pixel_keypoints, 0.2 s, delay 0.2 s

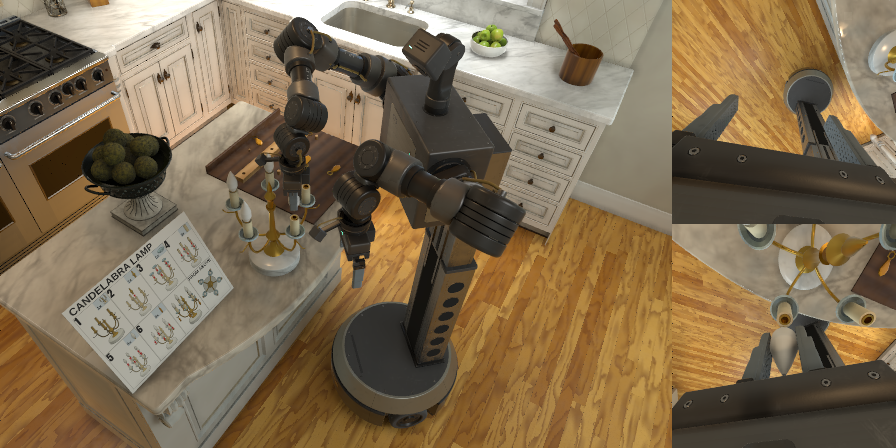R -117 -63 1424, -3 68 73, -3 -73 68, 30. L 33 86 1161, -4 69 73, -21 -71 67, 110. Base. Camera 1341, 4 -69 -73

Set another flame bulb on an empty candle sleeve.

R456427515457482516457467512 L517501500 B500500500
